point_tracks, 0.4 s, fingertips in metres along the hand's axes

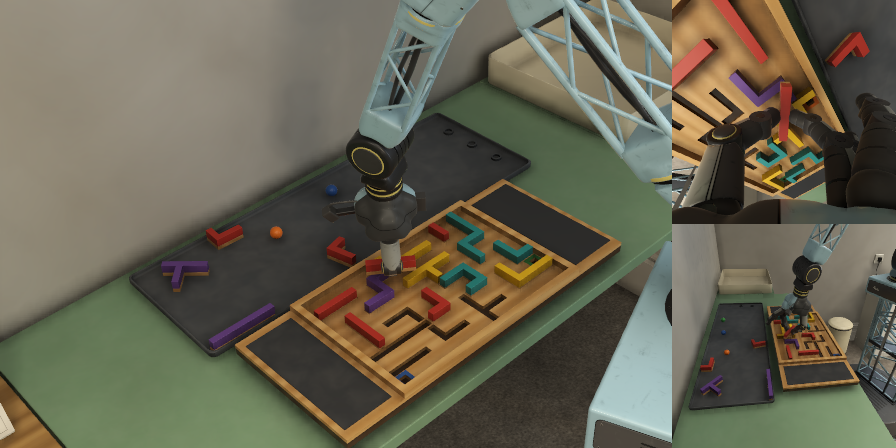R 93 59 1762, 10 65 75, -6 -75 66, 9, tips 0 -16 176, 30 101 173, 0 16 178, -30 100 173. Base. Camera 1231, -7 -79 -61
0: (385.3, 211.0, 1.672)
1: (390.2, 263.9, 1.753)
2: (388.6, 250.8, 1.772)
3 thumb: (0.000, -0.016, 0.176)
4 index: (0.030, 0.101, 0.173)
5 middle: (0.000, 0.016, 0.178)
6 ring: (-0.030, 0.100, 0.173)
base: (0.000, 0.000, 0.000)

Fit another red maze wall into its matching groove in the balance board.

0: (402.8, 253.1, 1.586)
1: (403.8, 302.0, 1.674)
2: (398.4, 292.8, 1.685)
3 thumb: (0.000, -0.012, 0.174)
5 middle: (0.000, 0.008, 0.175)
6 ring: (-0.030, 0.101, 0.173)
